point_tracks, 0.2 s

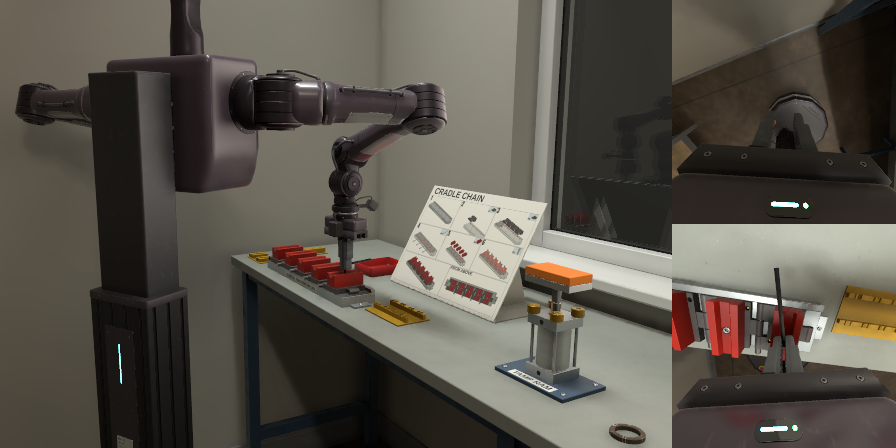R 24 102 1604, 0 98 18, 67 13 -73, 4. L -516 19 1796, -1 99 17, 100 -1 7, 26. Base. Camera 471, 0 -98 -17
0: (344.6, 216.5, 1.583)
1: (341.4, 262.3, 1.613)
2: (347.9, 264.0, 1.595)
10: (151.6, 187.7, 1.776)
11: (161.7, 229.7, 1.798)
12: (145.3, 229.8, 1.795)
base: (0.000, 0.000, 0.000)

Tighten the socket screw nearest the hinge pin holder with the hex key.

0: (344.8, 216.7, 1.583)
1: (343.7, 262.5, 1.613)
2: (346.1, 264.3, 1.594)
